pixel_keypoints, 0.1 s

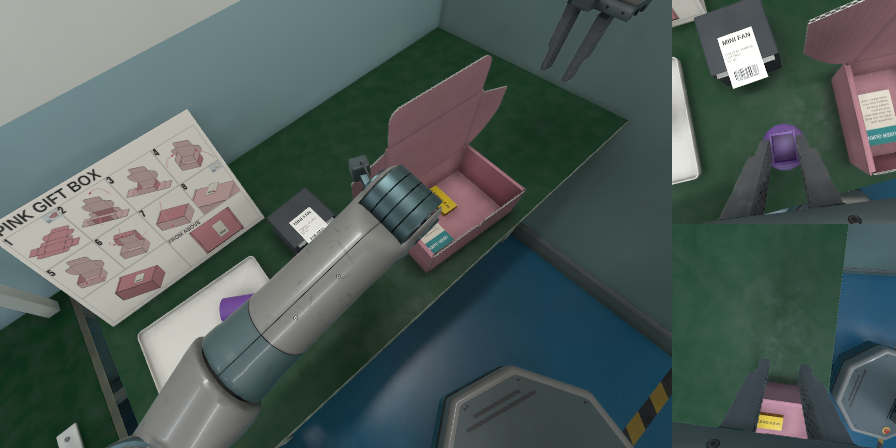R 427 -299 610, 11 48 87, 56 69 -46, 35. L 58 54 585, -3 27 96, 85 -50 17, 30. Base. Camera 1441, -12 -48 -87

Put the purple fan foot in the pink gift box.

R758164502 L582470550574492539556511541 B500500500
